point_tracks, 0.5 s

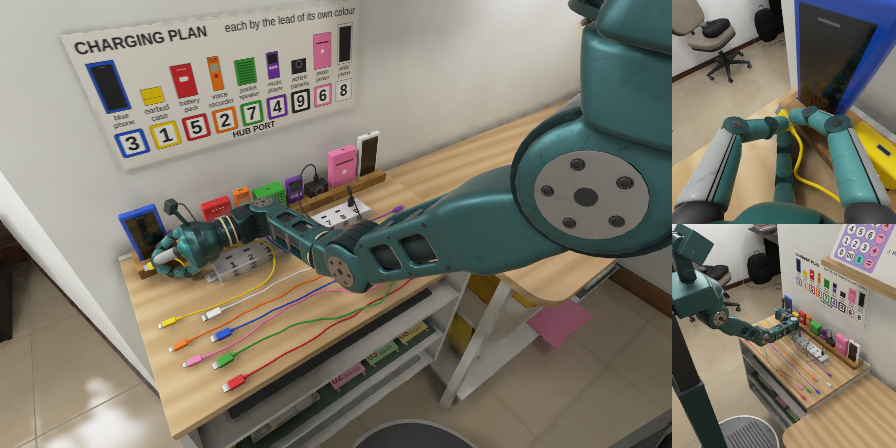R -362 80 726, -88 38 29, 27 -12 96, 5, tips 0 -2 145, 13 8 151, -12 7 151. Base. Camera 592, 1 -74 -67
0: (202.5, 240.8, 0.691)
1: (152.7, 263.7, 0.714)
2: (161.6, 261.0, 0.738)
3: (0.000, -0.002, 0.145)
4: (0.013, 0.008, 0.151)
5: (-0.012, 0.007, 0.151)
base: (0.000, 0.000, 0.000)

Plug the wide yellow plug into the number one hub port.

0: (227.1, 230.4, 0.689)
1: (174.8, 254.1, 0.708)
2: (186.0, 250.8, 0.740)
3: (0.000, 0.000, 0.143)
4: (-0.021, -0.006, 0.124)
5: (0.022, -0.007, 0.124)
